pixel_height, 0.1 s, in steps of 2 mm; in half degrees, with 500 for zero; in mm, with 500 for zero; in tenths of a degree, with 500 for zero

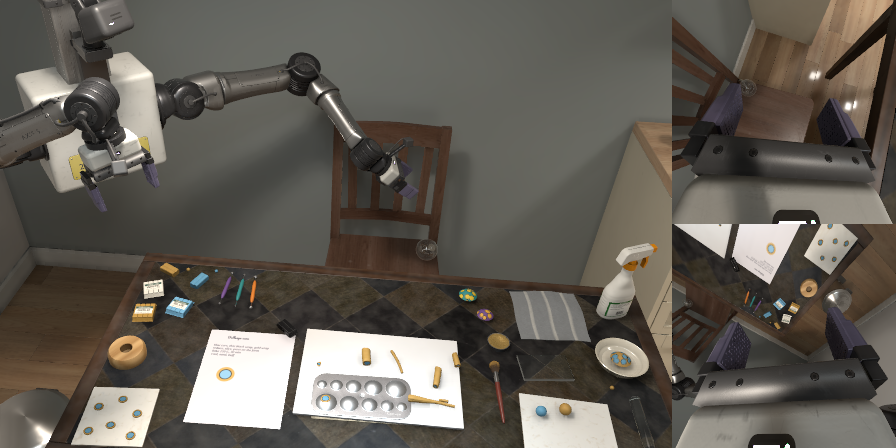R -373 659 968, 16 99 -2, -78 11 -62, 94. L 243 1045 1608, 77 62 12, 8 9 -99, 94. Base. Camera 1946, 1 60 80, 100 -2 0

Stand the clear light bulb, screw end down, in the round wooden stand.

L414172451497482499500 B500500500
